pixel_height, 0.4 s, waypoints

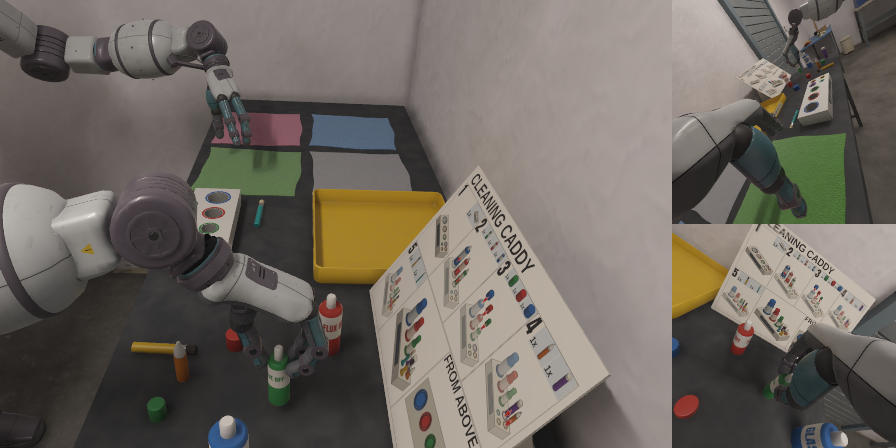R -48 507 468, 2 100 0, 100 -2 2, 20, tips 21 38 153, 30 79 154, 5 79 154. L -236 515 1189, 15 97 -22, -50 26 82, 119, tips 21 14 152, 30 -130 154, 6 -130 154. Base. Camera 611, 3 54 84, 100 -6 0

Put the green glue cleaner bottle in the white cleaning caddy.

R268313151501499501485t501513496i500492498m501495499 L228134096 B500500500
